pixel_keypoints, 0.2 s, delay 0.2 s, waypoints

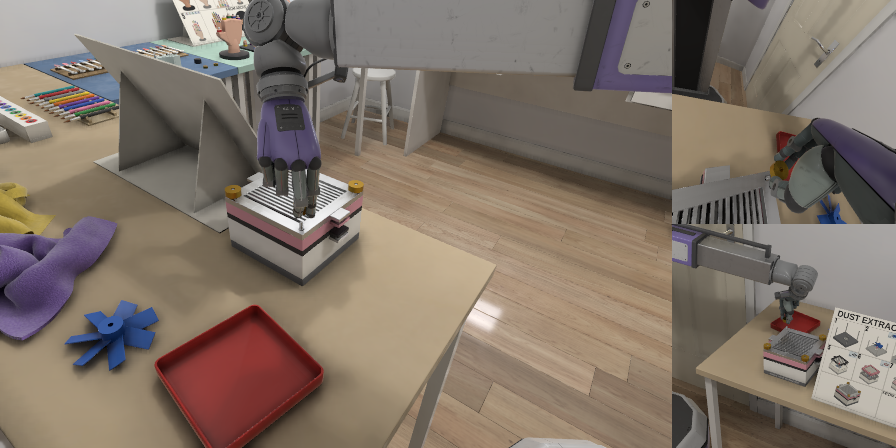R -46 -29 568, -4 81 59, 22 58 -79, 17, tips 15 30 121, 23 63 123, 6 62 122, -8 28 65, -17 31 56. Base. Camera 1216, 5 -81 -58

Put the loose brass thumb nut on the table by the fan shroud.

R472338498474457489470470508t502519493i498488497m500491496r500500499l500500501 B500500500
